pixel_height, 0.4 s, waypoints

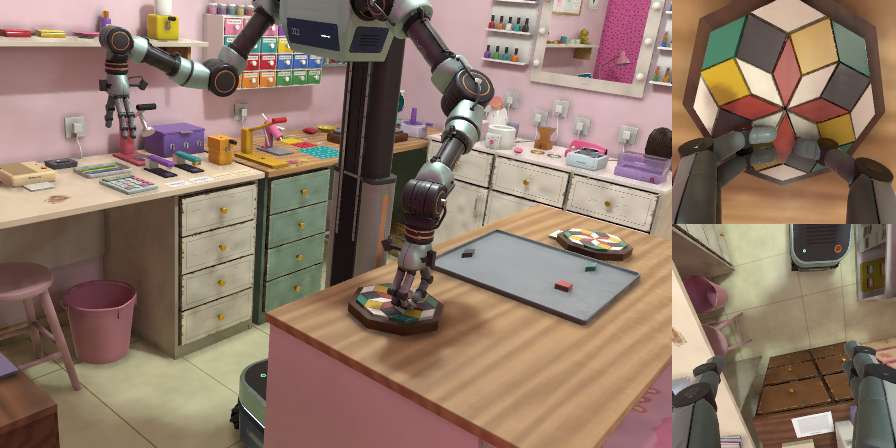R -566 387 1759, 0 100 0, 62 0 -78, 126, tips 0 -75 146, 12 74 147, -12 74 147. L 205 597 1227, 0 100 0, 65 0 76, 16, tips 0 18 130, 12 -15 131, -12 -15 131. Base. Camera 629, 3 33 94, 100 -8 0

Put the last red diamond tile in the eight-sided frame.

R117127242t500500500i500500500m500500500 L407291060500500500526t500514500i500485500m500485500 B500500500
